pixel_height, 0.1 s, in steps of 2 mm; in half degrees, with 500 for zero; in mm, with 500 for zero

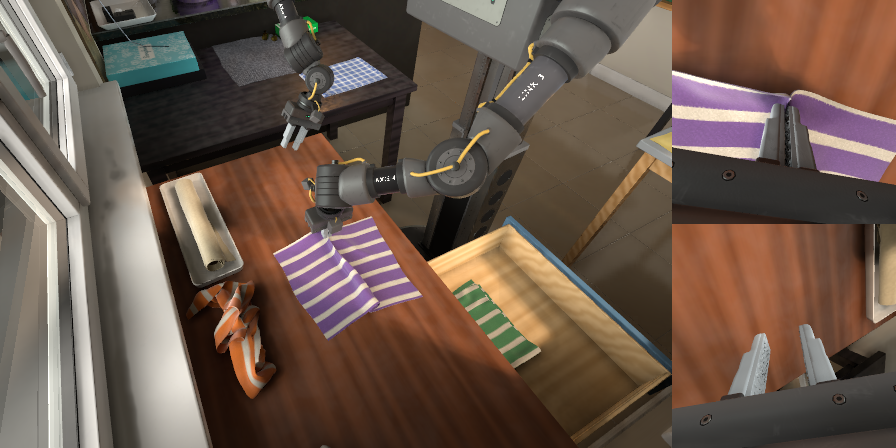R -144 695 916, -46 85 -27, -75 -53 -40, 30. L -33 777 639, -9 98 20, 89 -1 45, 2. Camera 1606, -1 76 65, 100 1 0

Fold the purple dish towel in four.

R289143455 L321226414502500501498
